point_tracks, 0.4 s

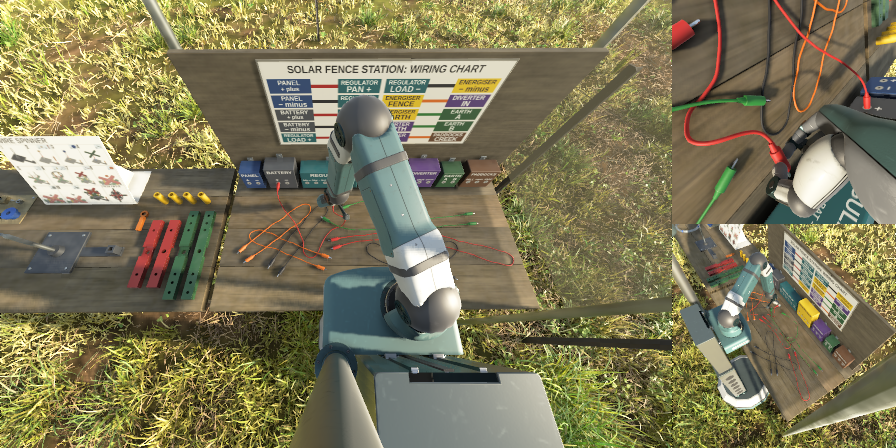R -9 -100 978, 41 -12 90, -90 10 42, 2, tips 18 35 107, 18 59 108, 7 45 63. Base. Head 0 64. Camera 899, 0 -44 -90
0: (320.0, 201.0, 0.869)
1: (335.2, 199.8, 0.973)
2: (330.7, 200.5, 0.982)
3: (0.018, 0.035, 0.107)
4: (0.018, 0.059, 0.108)
5: (0.007, 0.045, 0.063)
base: (0.000, 0.000, 0.000)
head: (0.001, 1.116)

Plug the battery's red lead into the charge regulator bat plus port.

0: (311.9, 189.2, 0.897)
1: (326.9, 187.8, 1.001)
2: (323.0, 189.1, 1.009)
3: (0.021, 0.058, 0.091)
4: (0.024, 0.037, 0.091)
5: (0.006, 0.045, 0.063)
